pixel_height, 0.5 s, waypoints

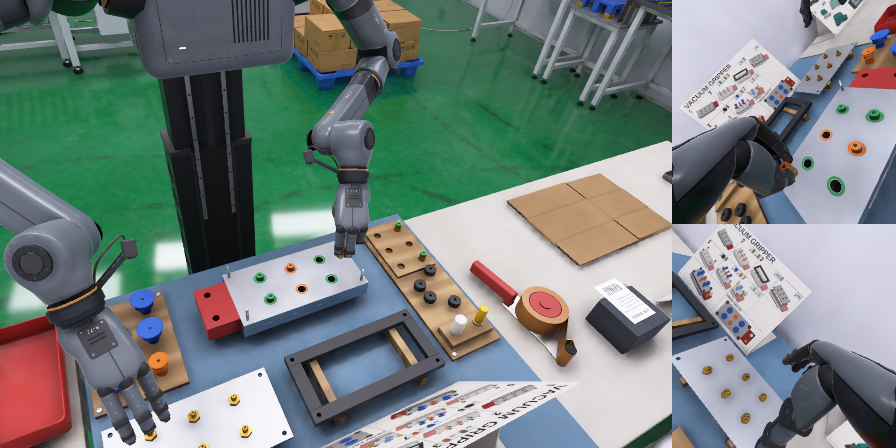R -224 628 312, 0 100 0, 67 0 -75, 96, tips 17 -13 122, 29 106 123, 6 107 125, -18 107 121. L 74 686 669, 0 100 0, -9 0 100, 6, tips 17 -37 123, 25 -61 124, 6 -58 124, -14 -42 56. Base. Camera 821, 6 68 73, 100 -9 0

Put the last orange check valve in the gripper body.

R134386193500500500500t500500500i500500500m500500500r500500500 L302271111500500500494t502481492i499510496m500509496r500500500 B500500500
